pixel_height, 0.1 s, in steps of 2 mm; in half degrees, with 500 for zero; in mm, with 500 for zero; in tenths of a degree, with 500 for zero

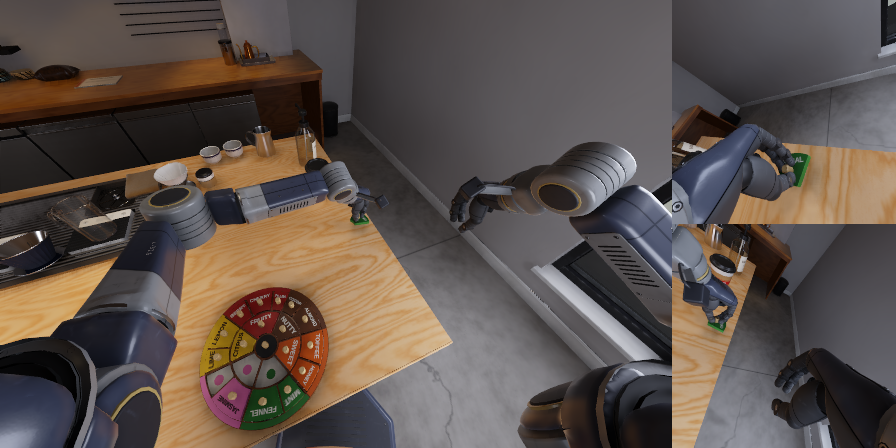R 279 379 329, 0 100 0, 1 0 100, 15, tips 15 32 124, 24 62 126, 6 61 125, -10 40 66, -21 39 59. L 69 519 480, 0 100 0, -48 0 -88, 6, tips 15 -36 124, 24 -56 125, 6 -58 126, -10 -40 65, -22 -39 59. Base. Camera 1530, 0 76 65, 100 0 0

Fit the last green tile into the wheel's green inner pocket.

R460221576500500500499t500500500i500500500r500500499l500500500 L357212511500500500497t500498500i500501500m500501499r500500500l500500500 B500500500
